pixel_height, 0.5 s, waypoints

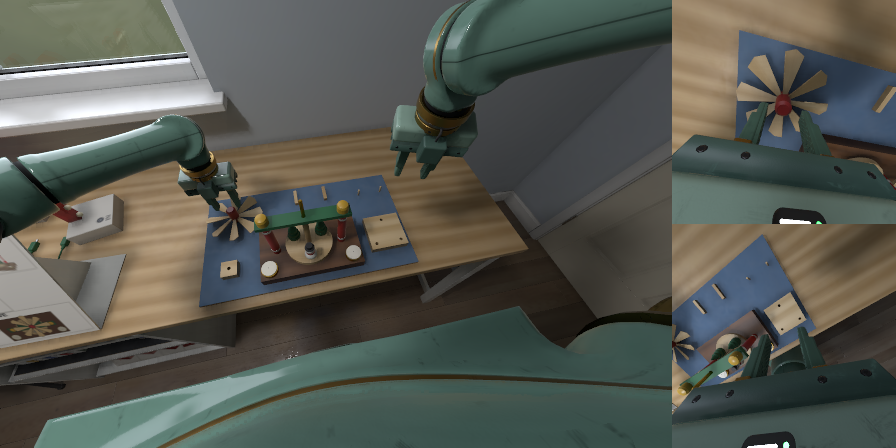R 143 309 309, 2 99 17, 99 1 -14, 38. L -293 484 359, 0 100 0, 98 0 21, 44. Base. Camera 569, 0 85 52, 100 0 0

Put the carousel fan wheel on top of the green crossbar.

R410169260500500500500 L231211047500501500500
